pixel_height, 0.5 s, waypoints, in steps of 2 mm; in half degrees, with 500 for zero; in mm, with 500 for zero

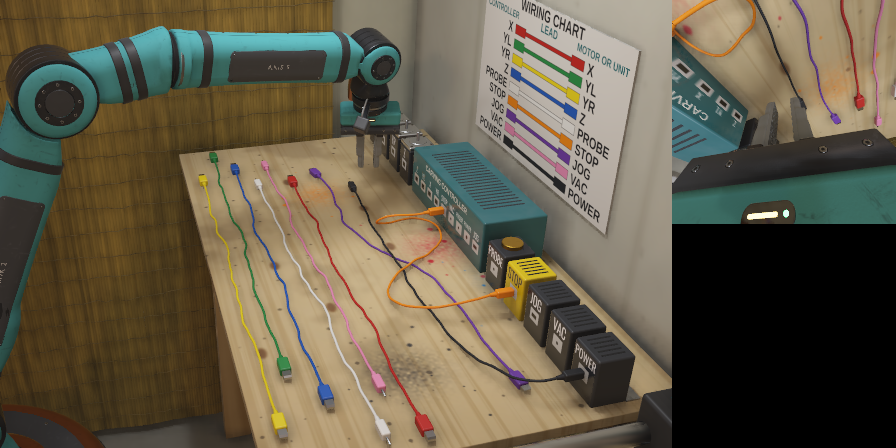R 66 645 1449, 0 98 19, -100 0 -1, 19. Camera 1587, 0 48 88, 100 0 0

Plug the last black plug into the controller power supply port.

R355164451495482500500
